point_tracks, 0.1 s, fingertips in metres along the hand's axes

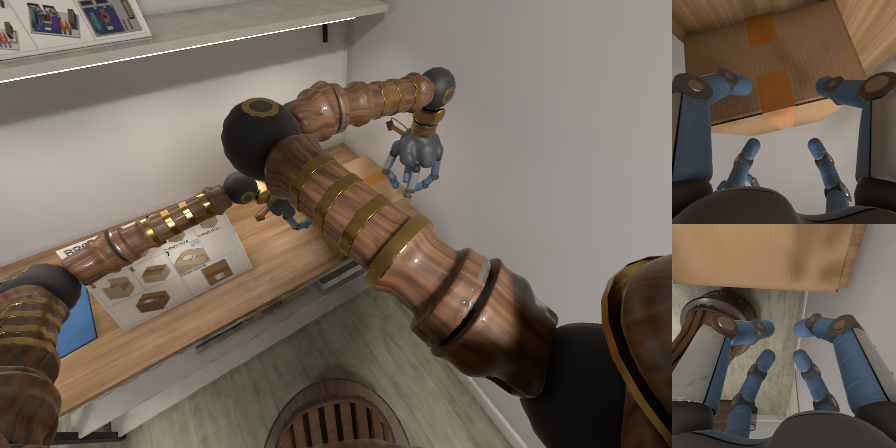R 214 -119 786, 0 62 78, 99 13 -10, 42, tips 0 -30 179, 30 0 179, 0 31 179, -31 0 179. L -84 -75 887, 55 5 84, -82 -16 55, 110, tips 0 65 178, 65 0 179, 0 -65 178, -65 0 178. Base. Camera 846, 0 -62 -78
0: (415.6, 150.4, 0.692)
1: (395.5, 182.6, 0.789)
2: (416.2, 185.0, 0.783)
3 thumb: (0.000, -0.030, 0.179)
4 index: (0.030, 0.000, 0.179)
5 middle: (0.000, 0.031, 0.179)
6 ring: (-0.031, 0.000, 0.179)
10: (285.5, 196.1, 0.787)
11: (296.2, 199.0, 0.923)
12: (325.5, 203.2, 0.852)
13 thumb: (0.000, 0.065, 0.178)
14 index: (0.065, 0.000, 0.179)
15 middle: (0.000, -0.065, 0.178)
16 ring: (-0.065, 0.000, 0.178)
base: (0.000, 0.000, 0.000)

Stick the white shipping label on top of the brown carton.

0: (415.4, 150.4, 0.692)
1: (395.3, 182.6, 0.789)
2: (416.1, 184.9, 0.783)
10: (272.5, 188.8, 0.783)
11: (283.2, 186.4, 0.917)
12: (311.8, 198.5, 0.859)
